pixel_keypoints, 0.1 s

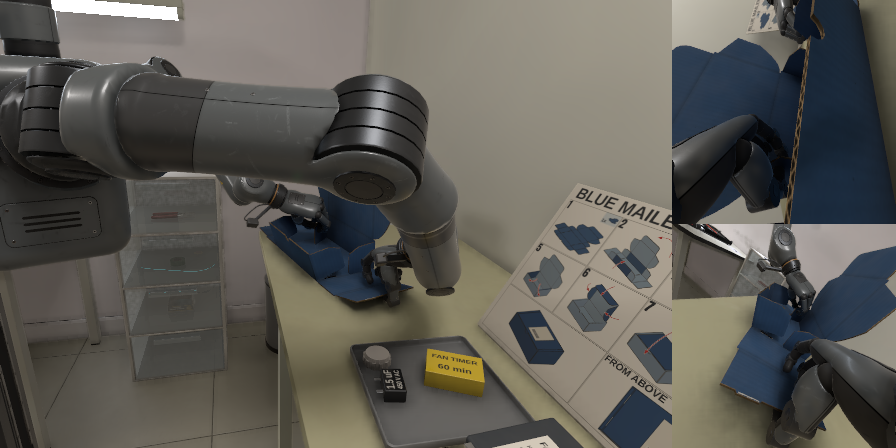R 89 139 839, -11 88 46, -33 -47 82, 30, tips 17 15 108, 27 78 109, 6 44 75, -13 40 67. L -40 15 1092, 39 58 72, -91 13 39, 0, tips 12 -37 106, 24 -49 109, 6 -45 64, -14 -43 57. Base. Camera 407, 4 -95 -32

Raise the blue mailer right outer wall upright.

R547511515543595518534576511t500500500i500500500m500500500r500500500 L464472503480514502486512502t509481490i499519483m500500500r500500500 B500500500
